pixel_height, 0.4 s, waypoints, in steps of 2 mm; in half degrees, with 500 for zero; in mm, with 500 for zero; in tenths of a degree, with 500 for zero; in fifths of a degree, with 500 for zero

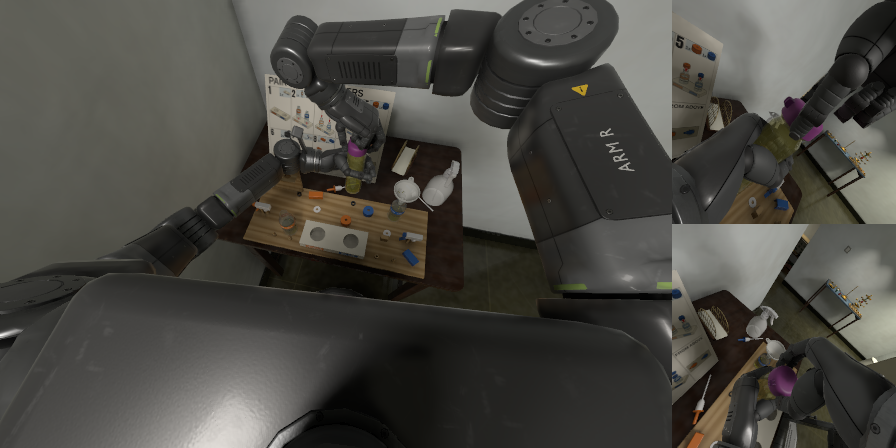R 51 395 392, 2 100 1, 99 -1 -12, 37, tips 6 21 123, 26 70 125, 8 75 125, -10 43 55, -22 42 50. L 89 466 359, 73 13 -67, -67 3 -74, 0, tips 17 -40 120, 20 -51 123, 5 -44 121, -12 -46 120, -27 -62 109. Base. Head 6 64. Camera 1452, 0 90 43, 100 0 0

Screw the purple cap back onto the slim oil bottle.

R356144529499502501486t524540485i494479494m497478492r500500500l500500500 L370173493500491501500t503474488i500518492m500501499r500501500l501501500 E499500
